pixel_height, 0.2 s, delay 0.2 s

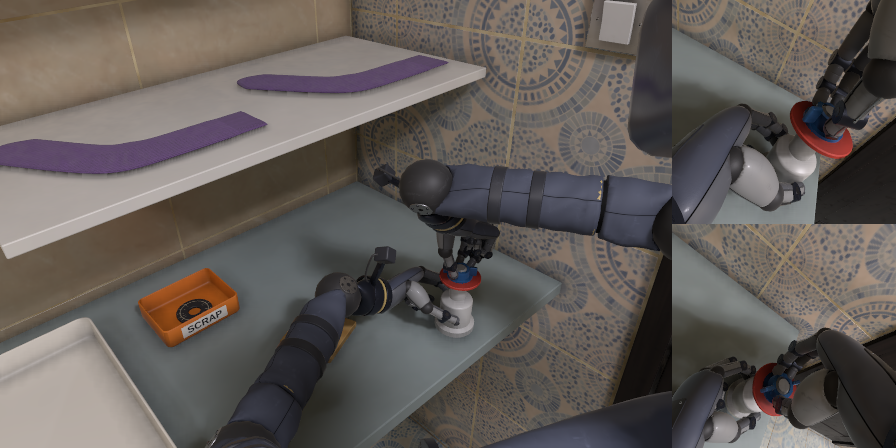R 172 541 704, 0 100 0, 77 0 64, 21, tips 9 29 123, 24 63 124, 6 67 125, -10 42 56, -22 42 51. L 170 631 707, 84 49 -21, -25 0 -97, 47, tips 15 -15 124, 24 -76 126, 7 -77 125, -10 -43 56, -22 -42 51. Base. Camera 674, -3 54 84, 100 5 0

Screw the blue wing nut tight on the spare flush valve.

R457264133500498500485t505511497i499496499m500493498r500500500l500500500 L451306041500499500485t503467492i498517496m499516496r500501500l501500500 B500500500
